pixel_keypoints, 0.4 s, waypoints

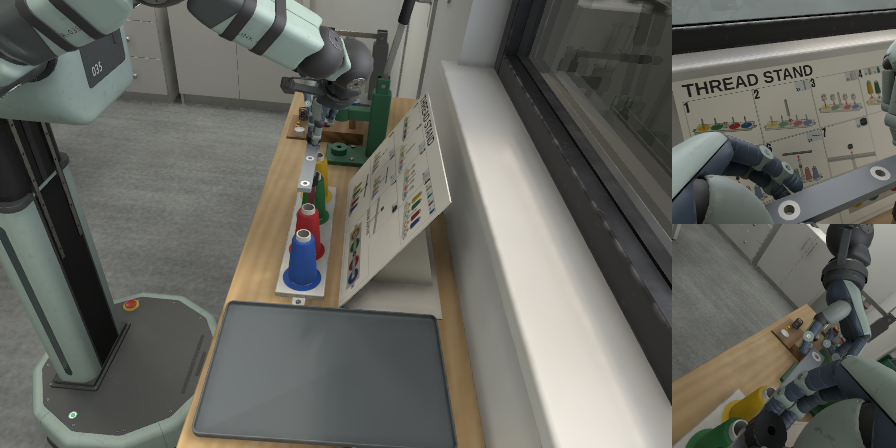R -38 -166 878, -24 76 61, -5 -63 77, 23, tips 13 21 105, 20 57 106, 5 56 106, -9 33 55. L -34 -235 992, -10 99 -12, -99 -10 1, 22, tips 12 -22 104, 20 -57 105, 6 -56 105, -8 -34 55. Base. Camera 1430, 7 -78 -62

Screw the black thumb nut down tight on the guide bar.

R489277486473369509481362490t501522493i499492497m500491496r500501497 L489250499471330499494332499t500500500i500500500m500500500r500500500 B500500500
